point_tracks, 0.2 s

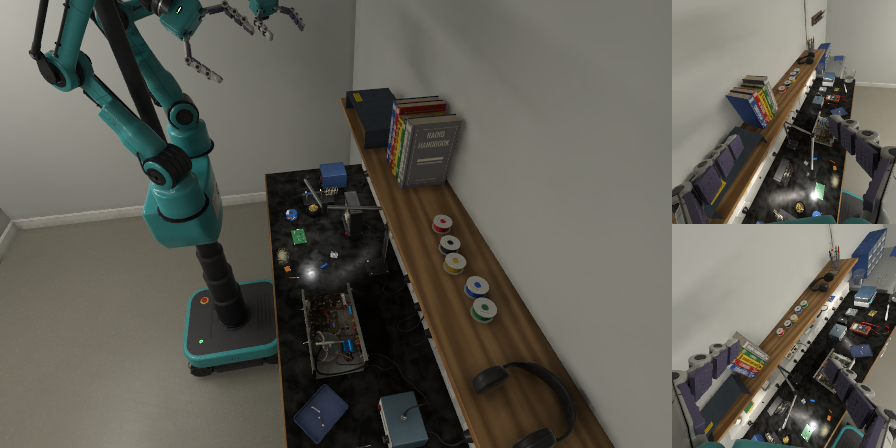R -218 -371 805, 81 55 20, -57 82 4, 116. L -156 -619 1180, 60 79 -13, -74 49 -46, 116. Camera 1278, 0 -70 -72
0: (188.1, 19.5, 0.781)
1: (253.6, 29.6, 0.803)
2: (219.3, 81.2, 0.808)
10: (265.6, 6.0, 1.196)
11: (269.6, 37.5, 1.149)
12: (303.3, 27.3, 1.212)

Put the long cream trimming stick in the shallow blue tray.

0: (208.1, 30.9, 0.776)
1: (272.3, 42.1, 0.781)
2: (238.5, 94.4, 0.827)
10: (265.7, 6.0, 1.196)
11: (269.6, 37.5, 1.149)
12: (303.3, 27.3, 1.212)
